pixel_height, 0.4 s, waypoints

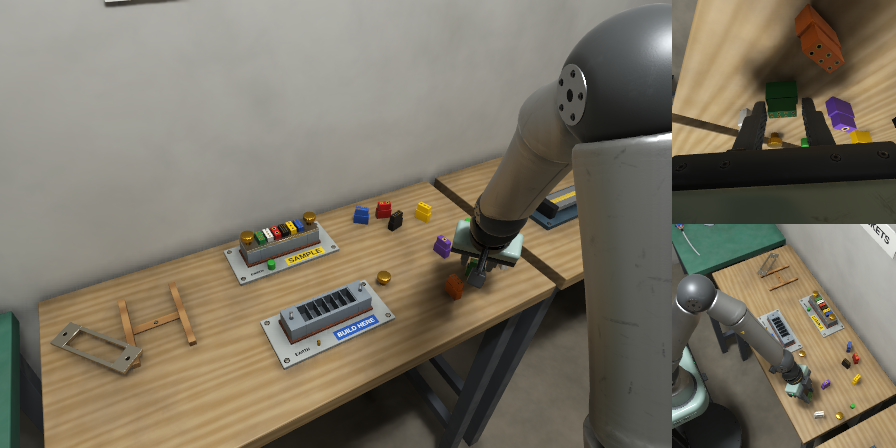R 297 591 611, 16 89 42, -94 1 34, 37. Camera 632, 2 64 77, 100 -3 0

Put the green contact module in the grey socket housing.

R476261041500500501463
